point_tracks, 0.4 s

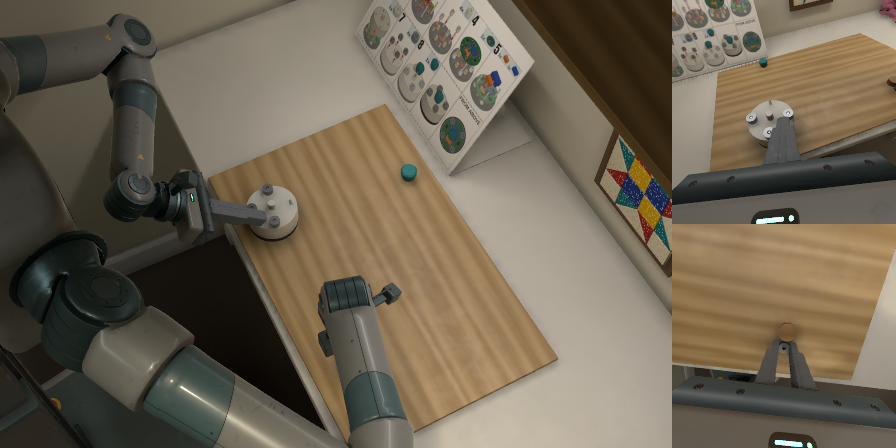R 21 250 1611, 2 52 86, 42 77 -48, 19. L -145 -11 1717, 78 14 60, 24 83 -51, 0. Base. Camera 1534, -2 -52 -86
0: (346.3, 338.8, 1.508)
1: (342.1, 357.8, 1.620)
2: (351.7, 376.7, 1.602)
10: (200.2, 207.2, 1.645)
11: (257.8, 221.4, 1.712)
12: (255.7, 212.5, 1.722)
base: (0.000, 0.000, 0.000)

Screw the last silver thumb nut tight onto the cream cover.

0: (344.8, 321.1, 1.468)
1: (341.2, 343.9, 1.578)
2: (350.2, 359.8, 1.562)
10: (200.7, 207.8, 1.647)
11: (257.9, 222.3, 1.715)
12: (255.8, 213.4, 1.726)
